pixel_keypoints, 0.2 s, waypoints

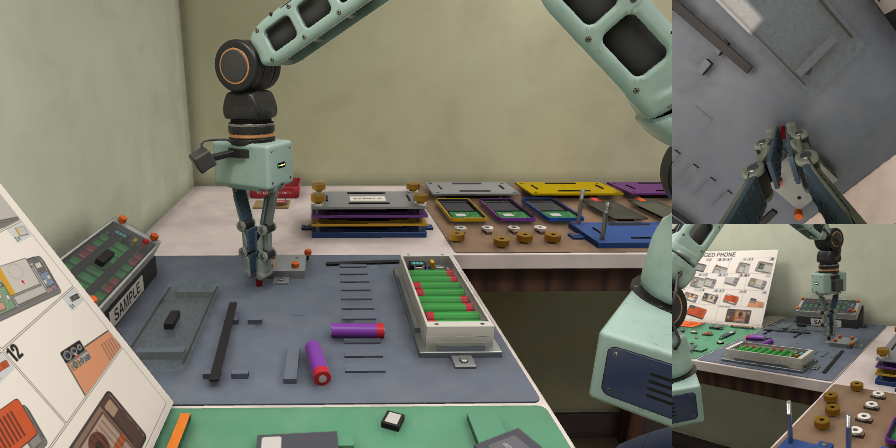R -115 59 777, 0 96 30, -87 -14 46, 8. Base. Camera 1146, 0 -95 -30

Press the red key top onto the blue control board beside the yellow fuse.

R418438499427557502416554497 B500500500
